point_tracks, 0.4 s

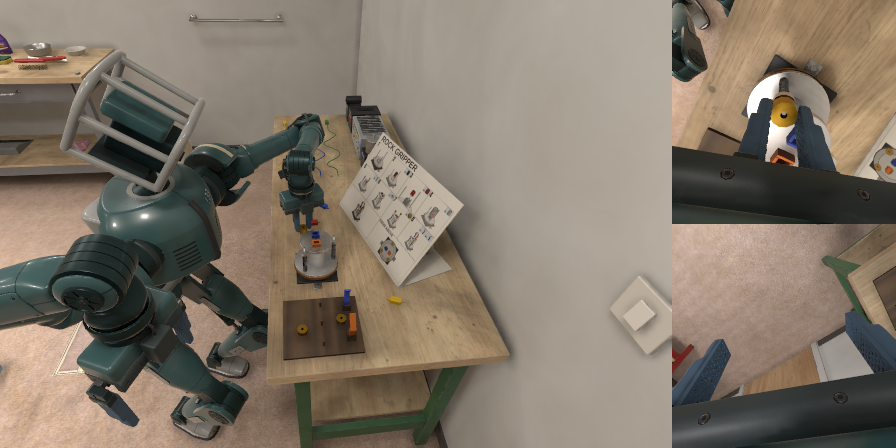R -244 205 496, -3 75 66, 29 -62 73, 110. L -94 4 1026, -3 75 67, 90 -26 34, 23. Base. Camera 820, 3 -75 -66
0: (127.2, 322.3, 0.417)
1: (124.2, 420.3, 0.448)
2: (185.6, 332.1, 0.543)
10: (300.6, 190.6, 0.946)
11: (309.0, 222.5, 1.034)
12: (294.8, 226.5, 1.019)
base: (0.000, 0.000, 0.000)

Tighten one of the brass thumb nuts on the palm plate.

0: (127.2, 322.5, 0.416)
1: (124.1, 420.5, 0.448)
2: (185.6, 332.3, 0.543)
10: (300.5, 190.3, 0.946)
11: (307.9, 223.7, 1.028)
12: (296.0, 225.2, 1.022)
